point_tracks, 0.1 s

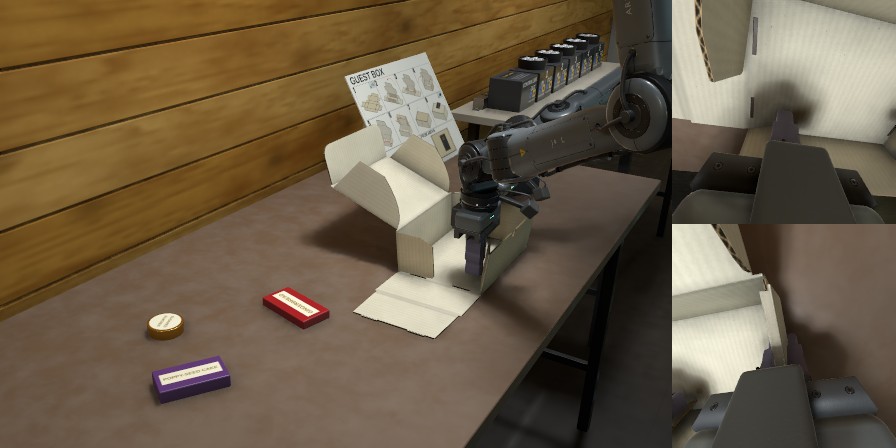R 302 0 1476, -26 81 53, 54 -33 77, 13. L 253 79 1298, 1 91 42, 55 -36 75, 0. Base. Camera 611, 1 -92 -39
0: (502.1, 174.7, 1.412)
1: (476.7, 225.7, 1.464)
2: (482.7, 220.5, 1.489)
10: (477.7, 206.1, 1.247)
11: (475.1, 263.8, 1.305)
12: (470.6, 268.2, 1.290)
base: (0.000, 0.000, 0.000)

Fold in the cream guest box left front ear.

0: (502.2, 174.6, 1.412)
1: (477.2, 225.2, 1.465)
2: (482.3, 220.8, 1.487)
10: (467.9, 208.1, 1.238)
11: (465.9, 265.8, 1.297)
12: (461.3, 270.3, 1.282)
